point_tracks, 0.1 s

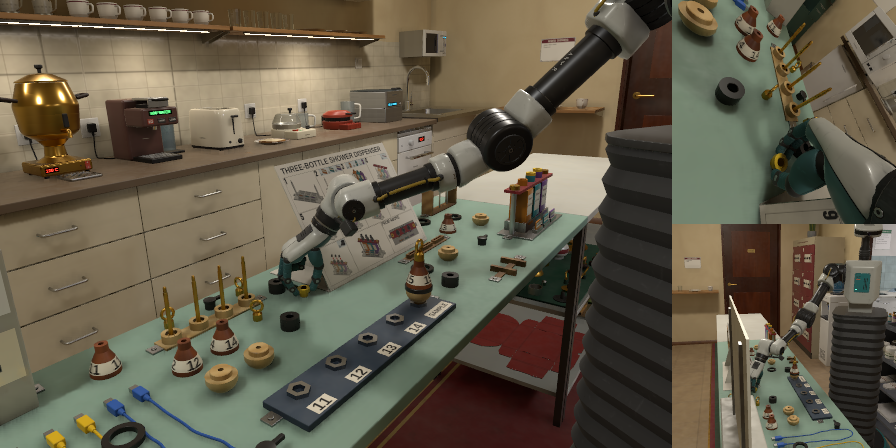R -70 135 1063, 4 90 43, -98 13 -17, 21, tips 15 28 124, 24 64 125, 6 63 125, -10 40 65, -21 39 59. Base. Camera 459, -3 -96 -29
0: (298.2, 236.0, 1.011)
1: (311.6, 284.4, 1.066)
2: (292.9, 287.2, 1.059)
3: (0.015, 0.028, 0.124)
4: (0.024, 0.064, 0.125)
5: (0.006, 0.063, 0.125)
6: (-0.010, 0.040, 0.065)
7: (-0.021, 0.039, 0.059)
base: (0.000, 0.000, 0.000)

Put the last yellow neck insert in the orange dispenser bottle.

0: (298.2, 235.7, 1.010)
1: (308.0, 284.7, 1.064)
2: (296.5, 286.4, 1.060)
3: (0.016, 0.038, 0.121)
4: (0.023, 0.060, 0.124)
5: (0.006, 0.057, 0.123)
6: (-0.010, 0.040, 0.063)
7: (-0.021, 0.039, 0.056)
